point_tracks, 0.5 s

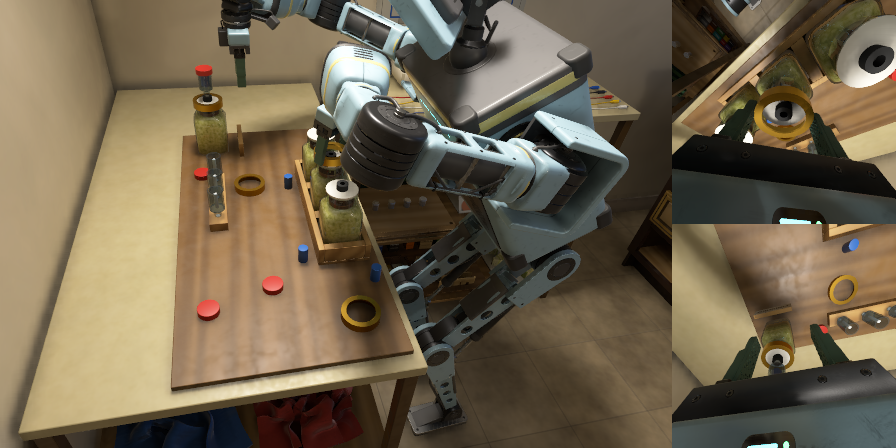R -237 -369 1202, -6 77 64, 21 63 -75, 70. L -9 -157 1048, -19 69 70, -61 48 -64, 73. Base. Camera 735, 5 -77 -64
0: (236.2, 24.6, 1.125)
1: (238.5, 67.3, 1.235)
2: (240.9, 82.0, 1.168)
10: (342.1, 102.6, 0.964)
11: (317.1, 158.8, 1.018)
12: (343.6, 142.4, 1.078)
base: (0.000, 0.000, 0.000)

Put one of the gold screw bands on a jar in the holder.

0: (236.3, 24.6, 1.125)
1: (238.6, 67.3, 1.235)
2: (240.9, 82.0, 1.168)
10: (342.2, 108.8, 0.973)
11: (319.3, 163.0, 1.032)
12: (342.0, 148.6, 1.083)
